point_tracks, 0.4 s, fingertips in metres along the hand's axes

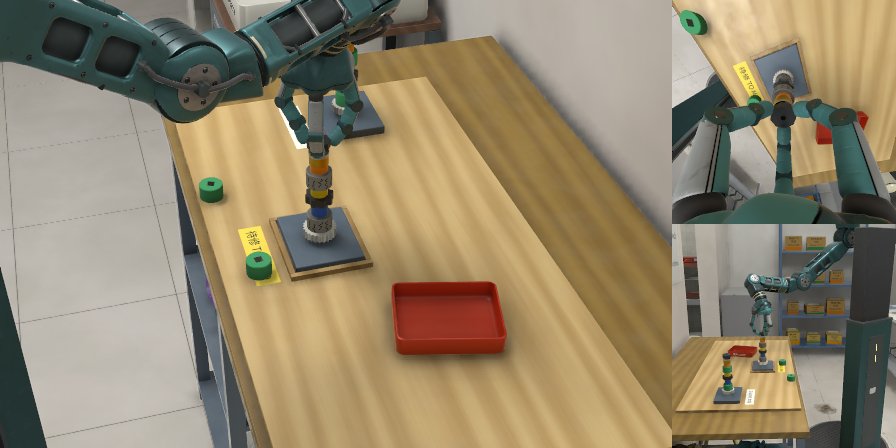R -22 -112 1388, 0 78 62, 84 34 -43, 26, tips 0 -23 151, 18 10 151, -18 10 151. Base. Camera 962, 0 -79 -62
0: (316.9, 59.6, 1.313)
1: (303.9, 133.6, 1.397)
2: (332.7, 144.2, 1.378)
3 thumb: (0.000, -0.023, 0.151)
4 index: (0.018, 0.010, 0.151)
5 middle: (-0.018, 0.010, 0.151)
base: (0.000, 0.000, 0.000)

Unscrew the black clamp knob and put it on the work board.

0: (317.0, 59.0, 1.313)
1: (307.0, 130.7, 1.403)
2: (329.6, 146.2, 1.373)
3 thumb: (0.000, -0.024, 0.151)
4 index: (0.019, 0.010, 0.151)
5 middle: (-0.019, 0.010, 0.151)
